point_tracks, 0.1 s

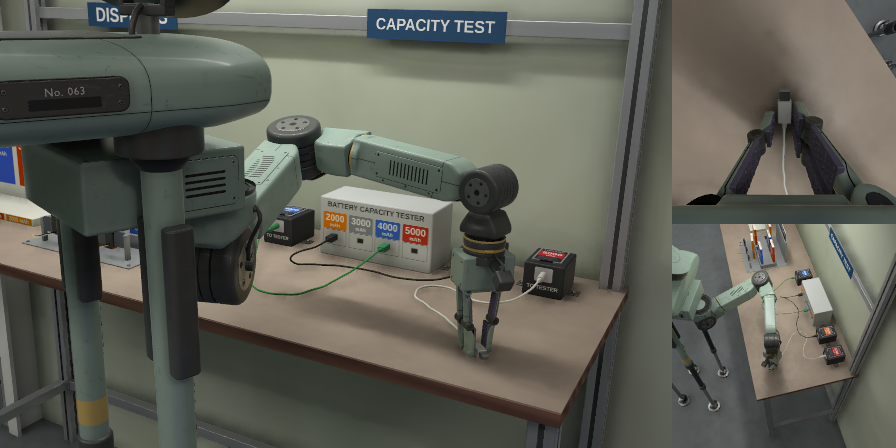R 222 183 1193, -2 96 28, -97 5 -23, 21. Base. Camera 1375, 2 -96 -28
0: (481.4, 267.3, 1.160)
1: (487.7, 337.8, 1.198)
2: (463.5, 340.0, 1.189)
base: (0.000, 0.000, 0.000)

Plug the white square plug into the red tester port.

0: (481.1, 267.0, 1.160)
1: (481.4, 338.1, 1.196)
2: (469.6, 339.2, 1.191)
